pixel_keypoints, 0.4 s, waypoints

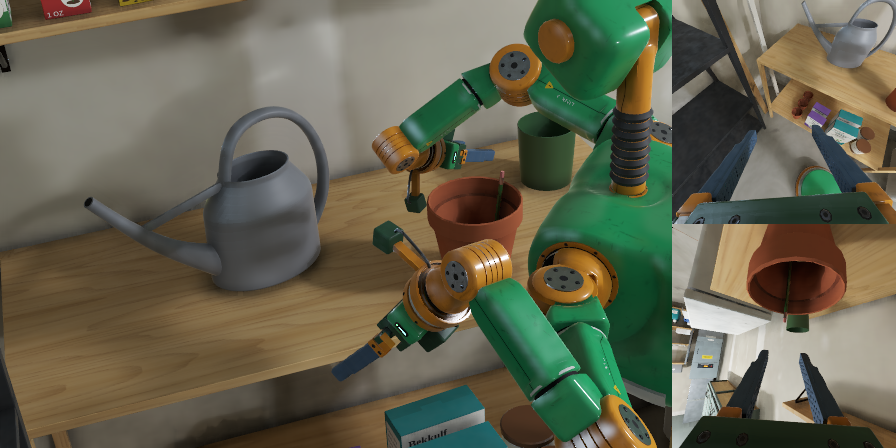R 220 -118 1767, 59 -5 81, -78 -29 55, 45. L 35 140 1253, -45 42 79, 60 -52 61, 80. Camera 1110, -9 -84 -53

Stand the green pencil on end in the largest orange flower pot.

R596389501652397501618382501 L582625501554643501503720501
